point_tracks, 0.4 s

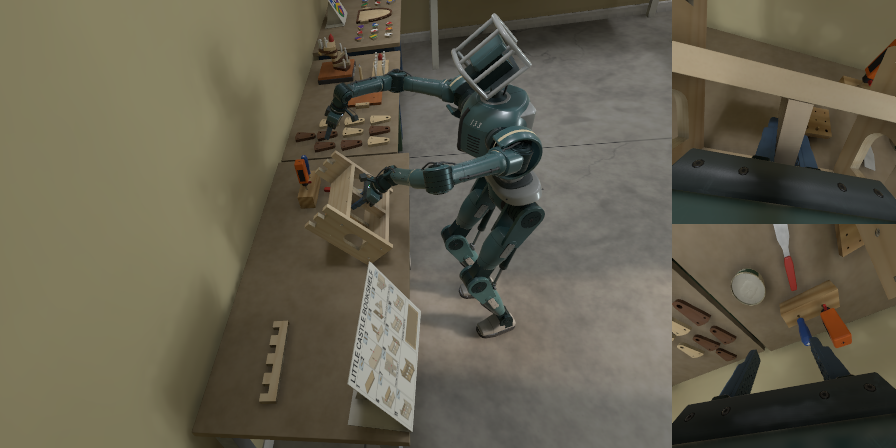R -24 -400 2019, -25 59 77, -34 69 -64, 70. L 72 -78 1841, -67 48 56, 9 -70 71, 18. Base. Camera 1386, -17 -71 -68
0: (336.6, 109.1, 1.927)
1: (333.0, 124.9, 2.048)
2: (325.9, 136.5, 1.990)
10: (375.0, 187.2, 1.774)
11: (353.5, 200.0, 1.855)
12: (352.9, 206.5, 1.828)
base: (0.000, 0.000, 0.000)

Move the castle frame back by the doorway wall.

0: (337.0, 108.8, 1.926)
1: (333.3, 124.6, 2.047)
2: (326.2, 136.2, 1.989)
10: (389.5, 189.6, 1.774)
11: (363.1, 199.8, 1.836)
12: (362.8, 203.2, 1.821)
